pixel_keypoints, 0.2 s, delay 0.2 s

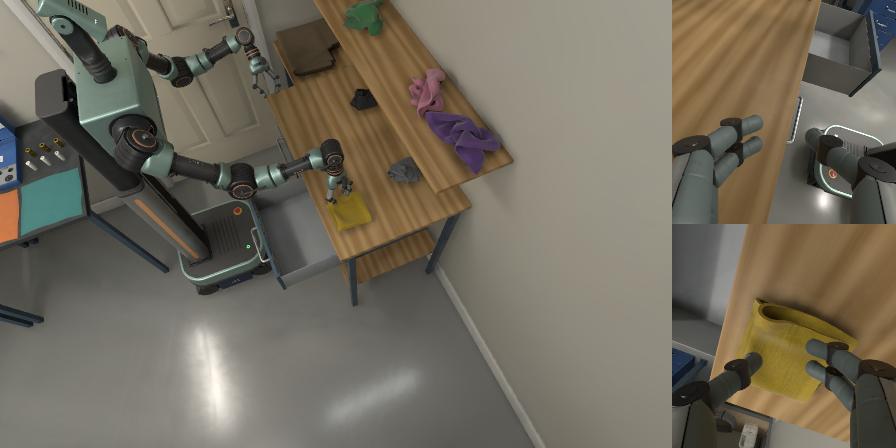R 15 -104 1465, 11 56 82, 65 -67 37, 41, tips 0 -29 145, 12 29 146, -12 28 147. L -287 -577 1684, 39 87 31, -82 48 -31, 40, tips 0 29 145, 12 -28 146, -12 -28 146. Base. Camera 2148, -6 -44 -90

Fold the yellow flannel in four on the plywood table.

R507437493502471501517455496t500500500i500500500m500500500 L422261500427307499441297501t500500500i500500500m500500500 B500500500
